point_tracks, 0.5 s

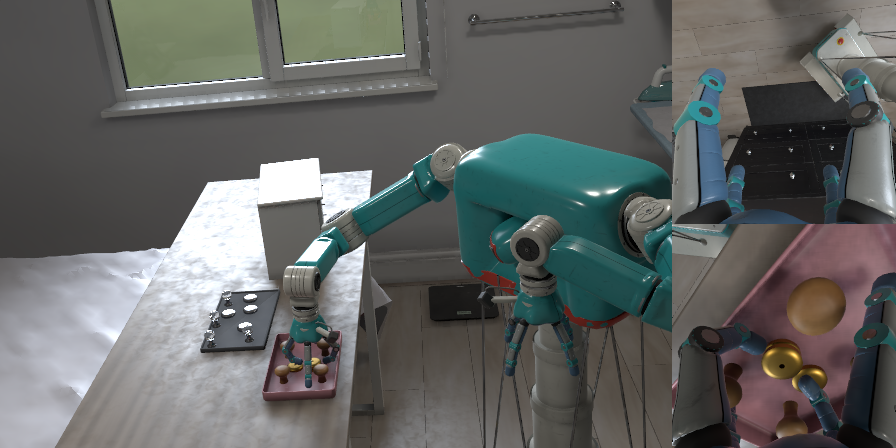R -53 318 1870, 10 91 41, -99 6 11, 45, tips 0 -29 111, 92 0 113, 0 29 112, -87 0 116. L 352 221 1412, 12 91 40, -57 -26 78, 126, tips 0 73 123, 73 0 123, 0 -73 123, -73 0 123. Base. Camera 1065, -11 -91 -41
0: (305.9, 317.2, 1.821)
1: (326.1, 361.7, 1.867)
2: (298.0, 363.0, 1.874)
3: (0.000, -0.029, 0.111)
4: (0.092, 0.000, 0.113)
5: (0.000, 0.029, 0.112)
6: (-0.087, 0.000, 0.116)
10: (537.6, 290.4, 1.364)
11: (508.0, 335.8, 1.469)
12: (573.0, 368.5, 1.355)
13: (0.000, 0.073, 0.123)
14: (0.073, 0.000, 0.123)
15: (0.000, -0.073, 0.123)
16: (-0.073, 0.000, 0.123)
base: (0.000, 0.000, 0.000)

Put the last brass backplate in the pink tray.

0: (305.0, 309.4, 1.813)
1: (325.3, 354.3, 1.859)
2: (296.9, 355.5, 1.866)
4: (0.095, 0.000, 0.109)
5: (0.000, 0.028, 0.111)
6: (-0.096, 0.000, 0.109)
10: (537.6, 290.3, 1.364)
11: (508.0, 335.8, 1.469)
12: (573.0, 368.4, 1.355)
